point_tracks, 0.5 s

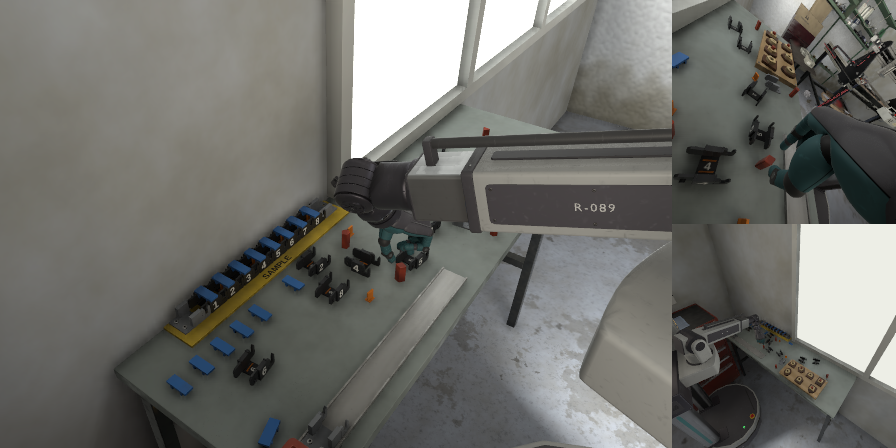R 124 55 1043, 0 79 62, 86 -31 40, 12, tips 16 26 122, 15 69 123, 6 37 87, -9 32 78, -18 32 70. Base. Camera 761, 0 -79 -62
0: (405.7, 200.4, 0.969)
1: (393.7, 254.7, 1.037)
2: (407.3, 249.1, 1.049)
3: (0.016, 0.026, 0.122)
4: (0.015, 0.069, 0.123)
5: (0.006, 0.037, 0.087)
6: (-0.009, 0.032, 0.078)
7: (-0.018, 0.032, 0.070)
base: (0.000, 0.000, 0.000)

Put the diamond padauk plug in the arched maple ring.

0: (405.3, 209.5, 0.984)
1: (394.8, 261.9, 1.053)
2: (405.7, 257.3, 1.063)
3: (0.015, 0.030, 0.122)
4: (0.015, 0.064, 0.123)
5: (0.006, 0.036, 0.086)
6: (-0.009, 0.032, 0.077)
7: (-0.018, 0.032, 0.071)
